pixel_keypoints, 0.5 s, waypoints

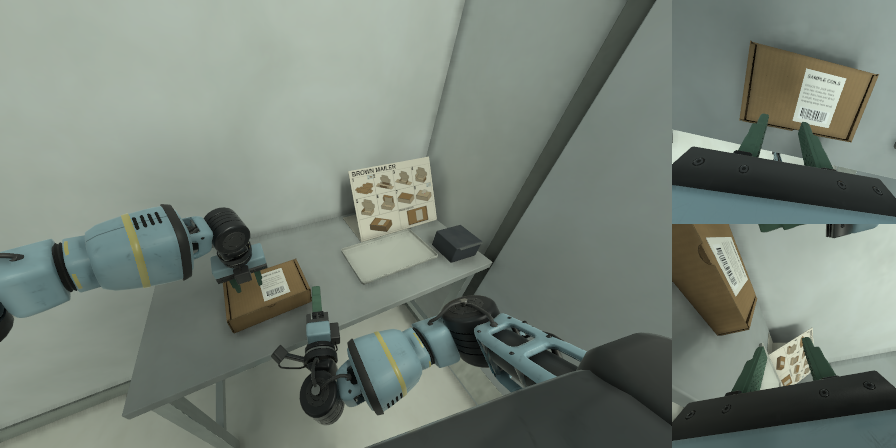R -49 190 572, -12 -60 79, -1 -79 -61, 50. L -230 158 591, -7 70 71, 90 -27 34, 43. Base. Head -15 37. Camera 626, 0 -79 -61

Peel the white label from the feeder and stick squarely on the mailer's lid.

R483682500 L352553395388588415356604407 E500500
